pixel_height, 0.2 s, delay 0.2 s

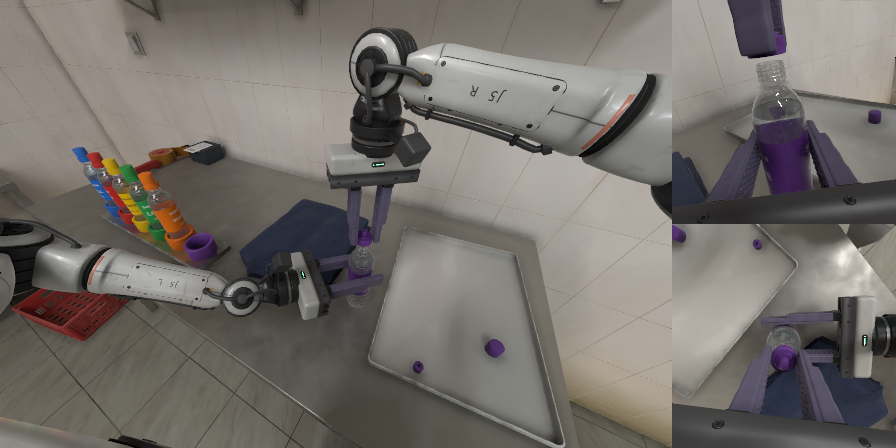R 52 283 303, 0 100 0, -99 0 -16, 31. L 74 392 312, 92 16 36, 36 0 -93, 51. Base. Head 14 40. Camera 504, 0 64 77, 100 0 0

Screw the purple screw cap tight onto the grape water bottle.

R363239209500500500490 L369268111500500500498 B500500500 E501500
